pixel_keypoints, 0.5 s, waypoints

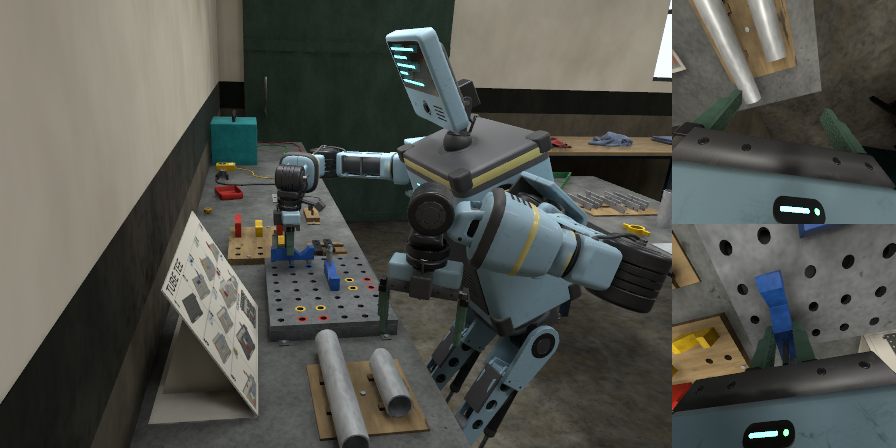R -132 71 1469, -4 94 33, 16 33 -93, 24. L 137 173 846, -3 94 33, 95 13 -29, 110. Base. Camera 649, 4 -94 -33

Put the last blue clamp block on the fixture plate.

R453478501452536493454540508 L590556499622669500544645500 B500500500
